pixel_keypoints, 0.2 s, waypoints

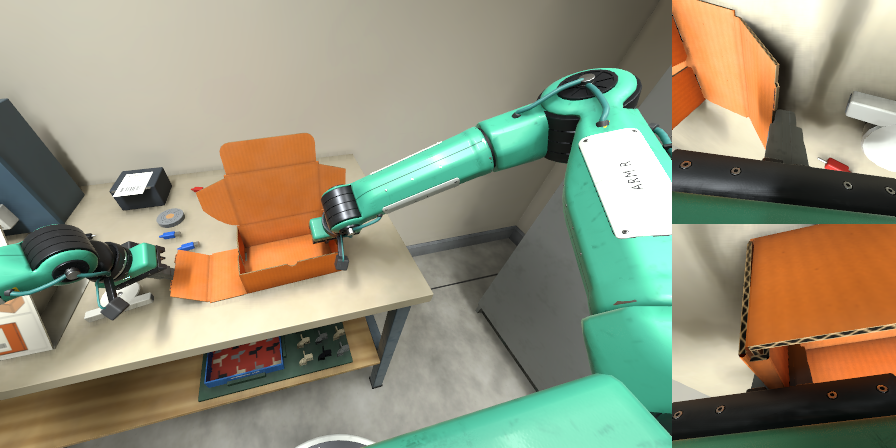R -15 36 696, -14 31 94, -96 20 -21, 9. L -366 111 596, 23 31 92, -91 40 9, 0. Base. Camera 530, 0 -73 -69

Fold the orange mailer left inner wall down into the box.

R500502506497521505489523507 L292556508341571506351564501 B500500500
